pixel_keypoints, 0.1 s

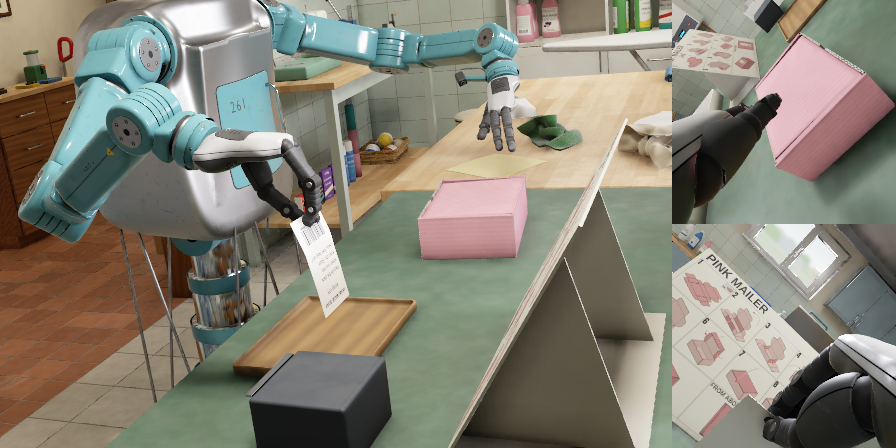R -35 -9 997, 53 84 7, 75 -44 -49, 0, tips 15 43 123, 20 52 125, 5 54 124. L 334 -146 1687, 26 94 20, 20 -26 94, 30, tips 56 -104 75, 27 -143 97, 4 -154 102. Base. Camera 501, -13 -95 -29

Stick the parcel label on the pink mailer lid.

R446314533481456543495448544t503521491i500483492m500492496 L657296500671383502671389498t500500500i500500501m500501501 B500500500
